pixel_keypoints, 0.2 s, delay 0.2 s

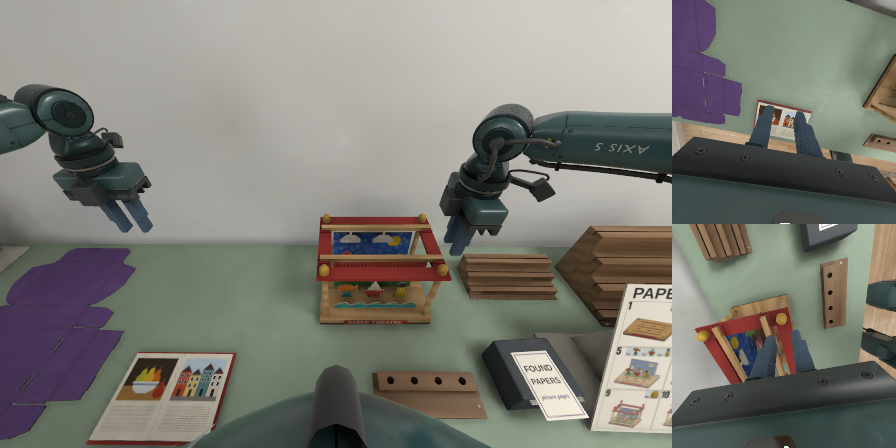R 219 36 477, 0 75 67, 0 67 -75, 22. L -384 1 489, 0 75 66, 100 -1 0, 29. Base. Head 0 41. Camera 626, 0 -75 -66

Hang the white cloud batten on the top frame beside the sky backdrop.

R703469349658542379671571370 L261416500312500500287500500 B500500500
